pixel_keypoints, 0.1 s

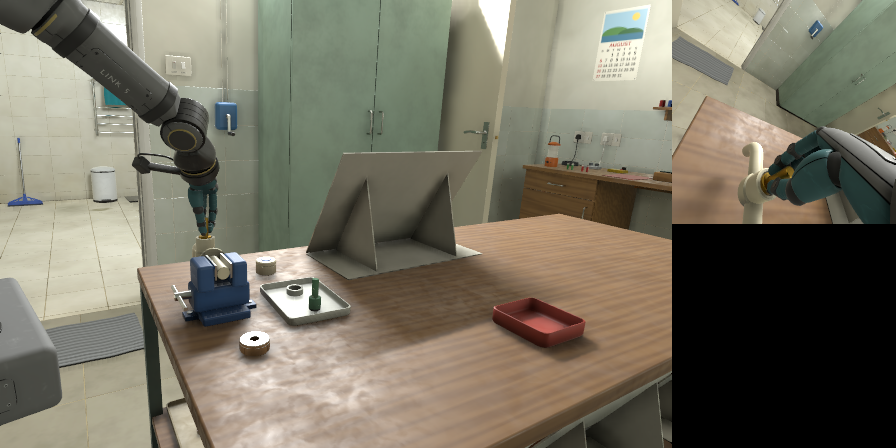R -242 6 819, -4 97 25, 5 -25 97, 3, tips 12 31 105, 20 46 106, 6 48 105. Base. Camera 350, 4 -97 -25

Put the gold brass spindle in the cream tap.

R366408501367506504371502497t501504499i499499500m500499500
